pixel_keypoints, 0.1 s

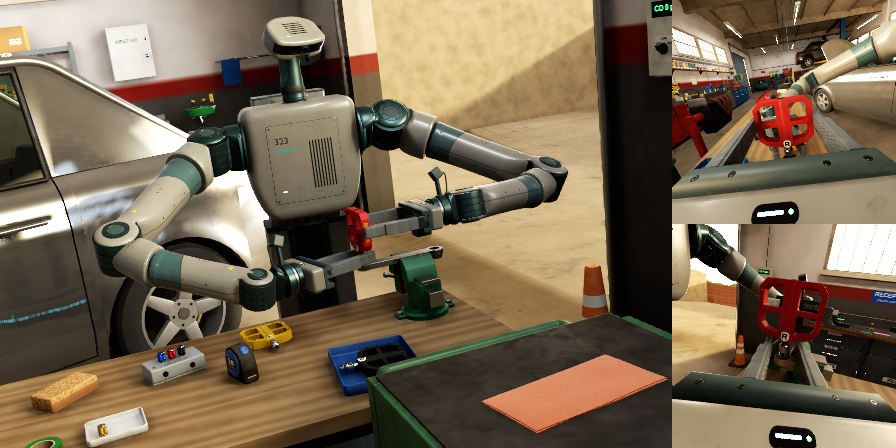R 59 69 1615, 84 -24 49, 53 12 -84, 39. L 53 8 1601, -94 19 -28, -32 -17 93, 99. Base. Camera 1398, -13 -97 -22

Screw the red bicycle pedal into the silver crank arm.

R494571480515545497537547506 L574488500514497497532511503 B500500500
